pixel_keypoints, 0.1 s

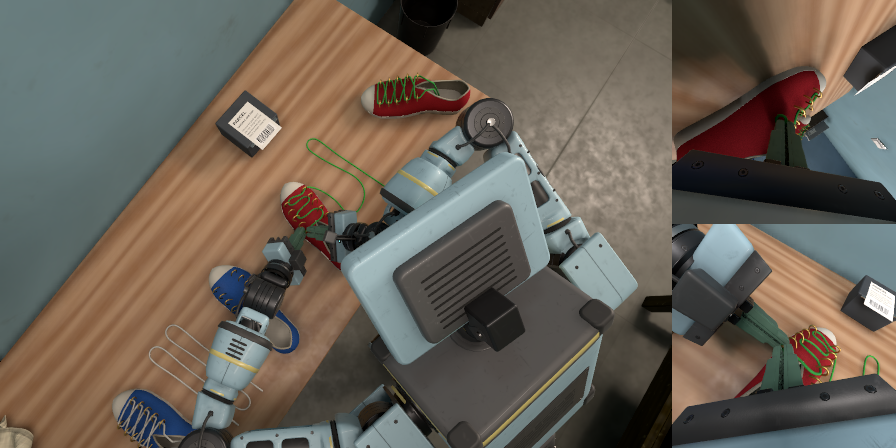R -55 19 1091, -74 -9 67, -6 -98 -20, 3. L -86 24 1108, 31 -64 70, -38 -76 -53, 2. Base. Camera 1175, 1 -19 -98

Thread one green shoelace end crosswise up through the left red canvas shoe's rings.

R514518500477514499476505501 L444565500462506498467520502 B500500500
